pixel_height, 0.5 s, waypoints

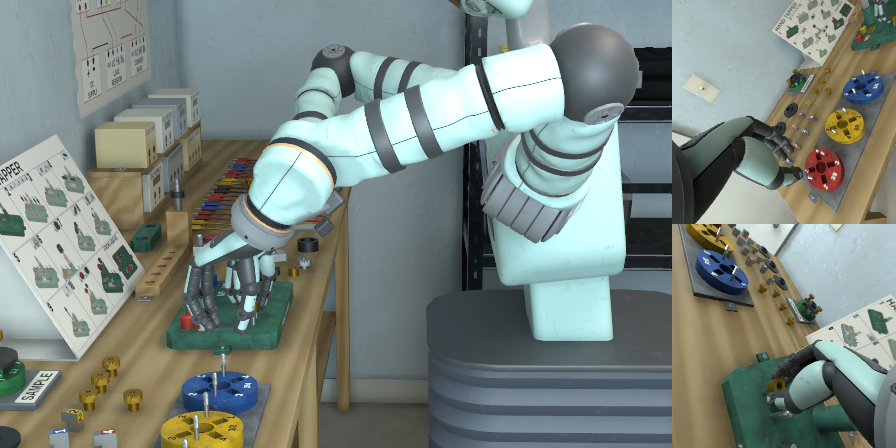R -138 556 1630, 0 100 0, -90 0 -44, 13, tips 12 23 105, 20 49 106, 5 49 106. L -122 400 1115, 0 100 0, 91 0 -40, 19, tips 13 -23 105, 20 -55 105, 5 -55 105. Base. Camera 617, 0 26 97, 100 1 0

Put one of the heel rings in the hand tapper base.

R251314041500500500488t502509497i499496499m500495498 L225321217500500500501t500500500m500499500 B500500500
